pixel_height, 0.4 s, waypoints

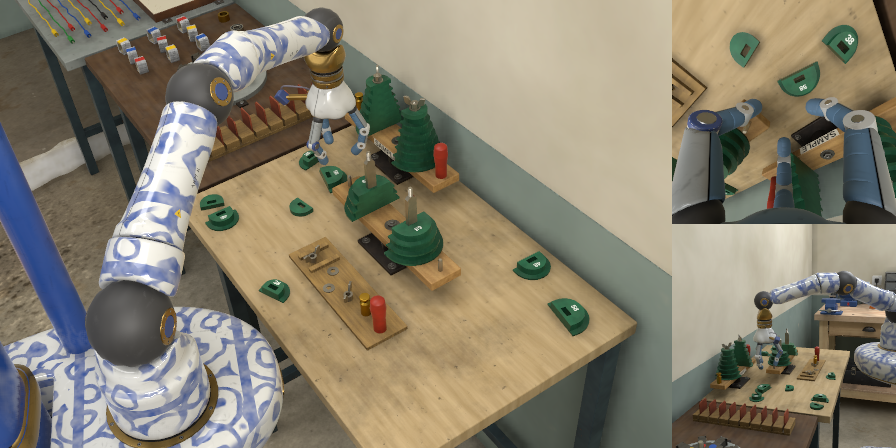R -92 935 1263, 0 100 -1, 62 1 78, 57, tips 0 -37 147, 32 18 147, -31 18 147. Base. Camera 1040, -7 67 74, 100 10 0

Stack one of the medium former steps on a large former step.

R330157056501543500501t500500500i500500500m500500500 B500500500
